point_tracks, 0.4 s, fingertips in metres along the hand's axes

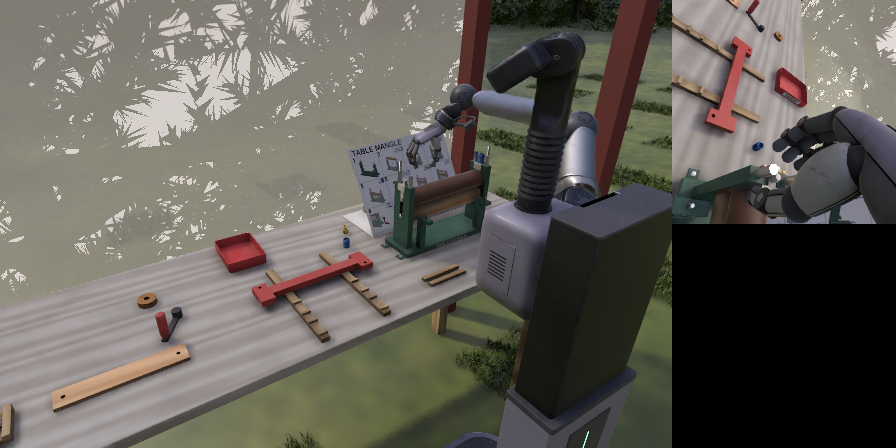R 248 -169 1297, 3 89 45, -100 5 -3, 37, tips 12 15 104, 18 64 105, 3 64 105, -11 65 102. Base. Camera 771, -3 -88 -47
0: (426.1, 120.1, 1.242)
1: (433.7, 162.2, 1.297)
2: (413.6, 163.1, 1.296)
3 thumb: (0.012, 0.015, 0.104)
4 index: (0.018, 0.064, 0.105)
5 middle: (0.003, 0.064, 0.105)
6 ring: (-0.011, 0.065, 0.102)
base: (0.000, 0.000, 0.000)

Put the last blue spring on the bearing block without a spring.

0: (426.6, 120.0, 1.242)
1: (434.1, 162.1, 1.297)
2: (414.0, 163.0, 1.295)
3 thumb: (0.013, 0.014, 0.104)
4 index: (0.018, 0.063, 0.105)
6 ring: (-0.011, 0.064, 0.102)
base: (0.000, 0.063, 0.000)
